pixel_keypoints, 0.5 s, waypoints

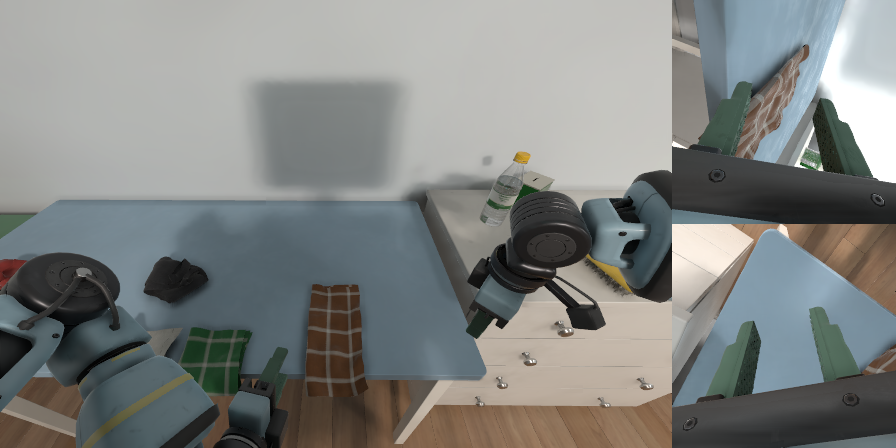R 249 165 437, -1 77 64, -70 45 -55, 40. L -99 256 451, 18 -30 94, 7 -95 -31, 50. Base. Head 0 40. Camera 1340, 0 -77 -64

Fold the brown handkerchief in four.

R674575500 L398867559442734500444764528 B500500500
